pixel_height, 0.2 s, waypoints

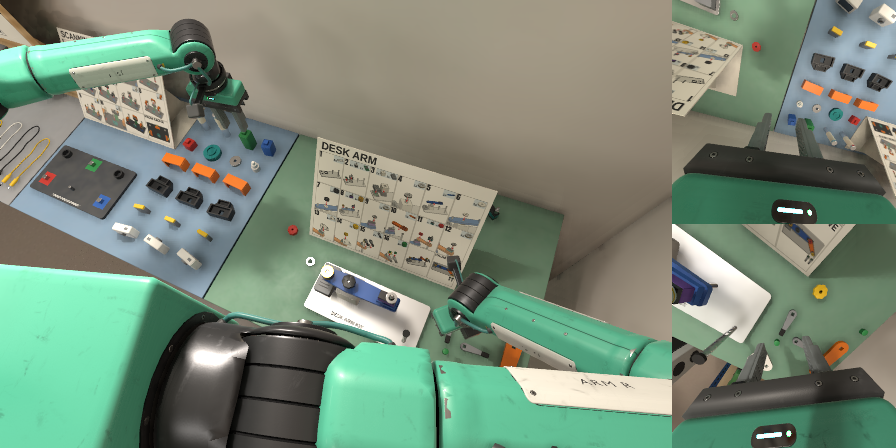R 165 851 149, 0 100 0, 94 0 33, 54. L -310 647 572, 0 100 0, -95 0 30, 37. Base. Camera 968, -10 90 42, 99 11 0

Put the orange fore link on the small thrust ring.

R493341074500558501499 L233123321 B500500501
